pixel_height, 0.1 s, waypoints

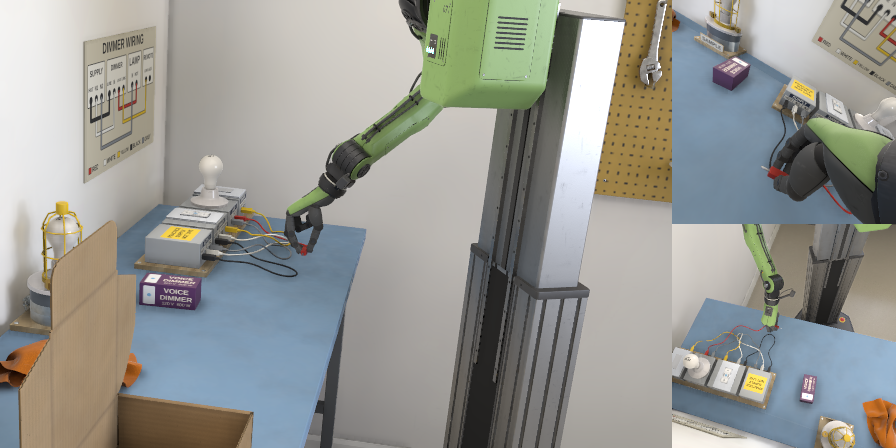R -18 624 1820, 8 99 -9, -97 10 21, 6, tips 14 34 124, 24 55 125, 6 56 125, -10 42 57. Base. Camera 701, 3 30 95, 100 -9 0

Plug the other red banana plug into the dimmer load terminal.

R288227099509560501494t503525489i497487494m499489494r500501499 B500500500
